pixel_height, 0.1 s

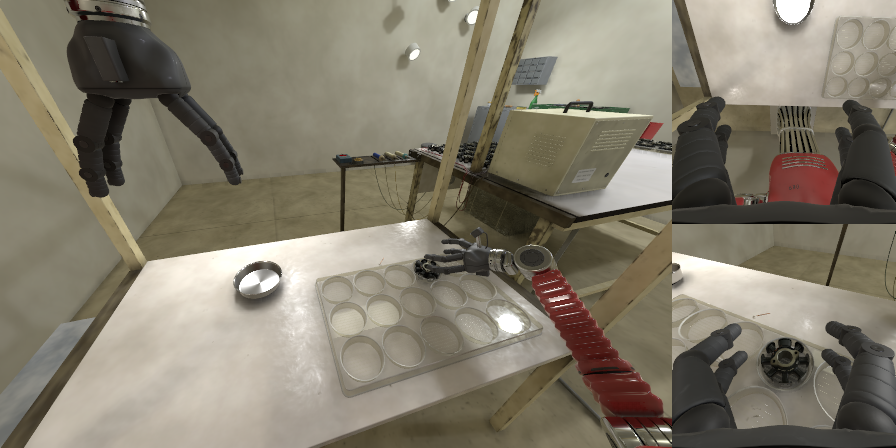R 331 460 563, -61 42 67, 74 -1 68, 94, tips 18 -55 147, 18 55 147, -18 55 147, -18 -55 147. L -211 99 282, 0 100 0, 96 0 27, 126, tips 18 74 147, 18 -74 147, -18 -74 147, -18 74 147. Camera 561, 0 52 85, 100 0 0

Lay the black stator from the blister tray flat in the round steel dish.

R437255092499500500499t500500500i500500499m500500499r500500499 L173175462
